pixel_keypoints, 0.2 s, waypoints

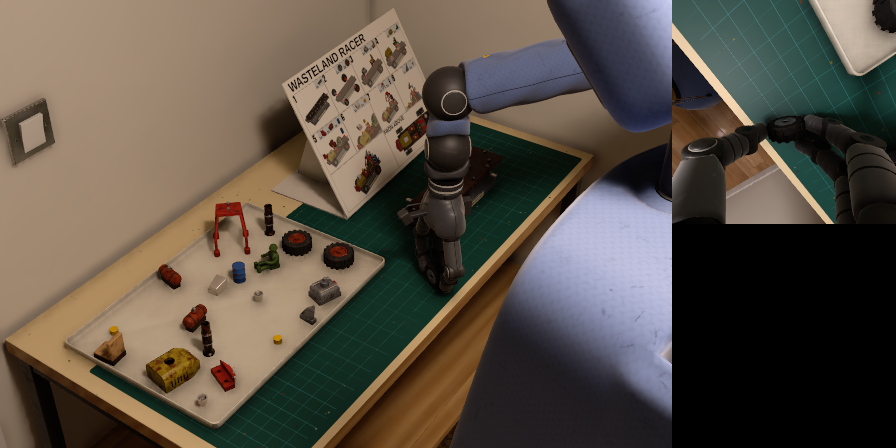R 189 87 1762, 1 81 58, -28 -56 78, 39, tips 0 -31 176, 15 34 178, -15 25 176. Base. Camera 1151, -1 -80 -59

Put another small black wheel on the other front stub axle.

R606488500606579504598559496t500512497i500485497m500494499 B500500500
